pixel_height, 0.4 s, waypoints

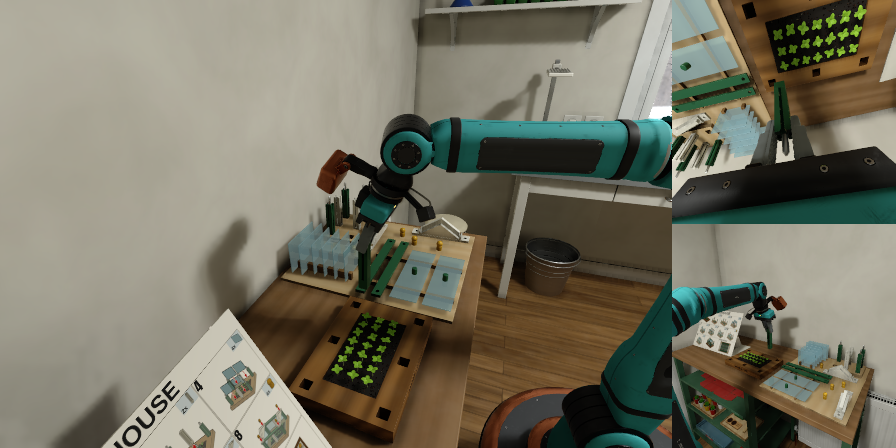R 42 395 654, -31 94 15, -42 1 -91, 19. Camera 620, -2 47 88, 100 4 0

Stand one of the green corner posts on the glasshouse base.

R377300214499500500481
